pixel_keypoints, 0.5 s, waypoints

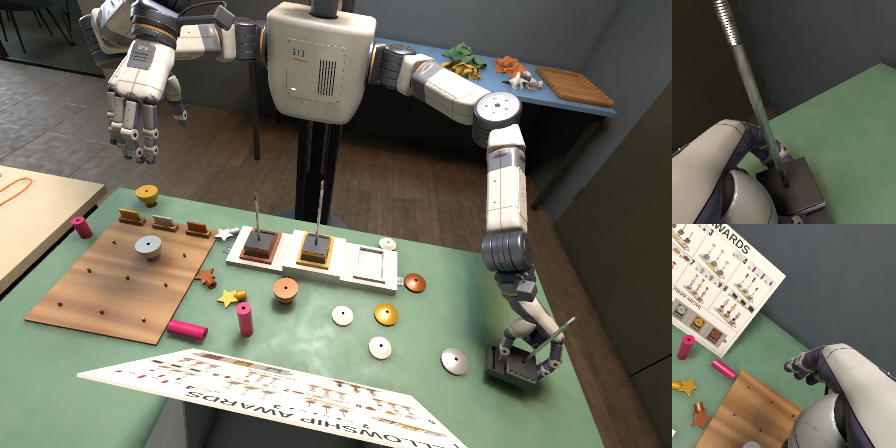R -283 -144 542, -12 71 69, -14 68 -72, 96, tips 15 -12 123, 21 106 124, 4 106 125, -13 107 122, -28 104 102. L 356 267 624, -26 92 30, -93 -33 18, 45, tips 15 -16 124, 23 -76 125, 6 -76 126, -10 -41 58, -21 -40 53. Base. Camera 1417, 12 -71 -69

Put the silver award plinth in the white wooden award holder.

R311255501347345501311396501 L676573547628630561651654547t503478495i499511498m500512497r499499499l500499498 B500500500
